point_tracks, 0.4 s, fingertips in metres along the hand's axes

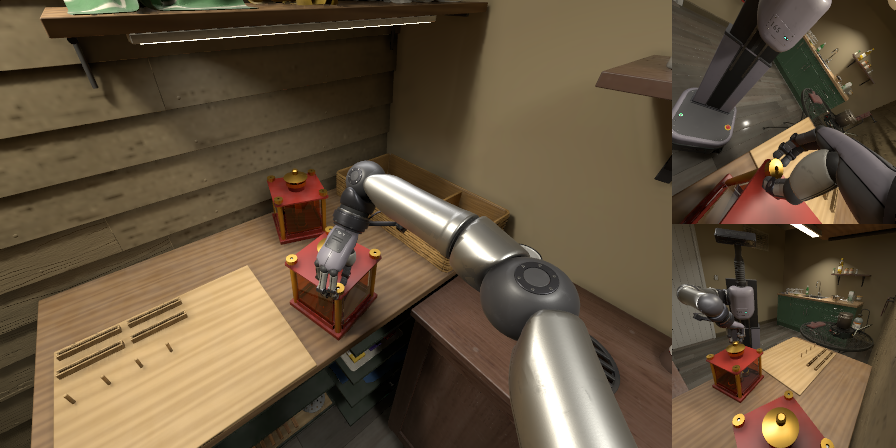R 4 117 564, 0 79 61, -60 49 -63, 22, tips 13 22 104, 20 56 105, 6 57 105, -9 34 55. Base. Camera 594, 0 -79 -61
0: (337.4, 236.6, 0.491)
1: (343.5, 279.0, 0.577)
2: (329.9, 293.1, 0.550)
3 thumb: (0.013, 0.022, 0.104)
4 index: (0.020, 0.056, 0.105)
5 middle: (0.006, 0.057, 0.105)
6 ring: (-0.009, 0.034, 0.055)
base: (0.000, 0.000, 0.000)

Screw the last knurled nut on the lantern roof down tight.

0: (337.3, 236.8, 0.490)
1: (343.2, 283.8, 0.568)
2: (332.0, 288.1, 0.560)
3 thumb: (0.013, 0.026, 0.104)
4 index: (0.019, 0.052, 0.105)
5 middle: (0.005, 0.055, 0.104)
6 ring: (-0.009, 0.034, 0.054)
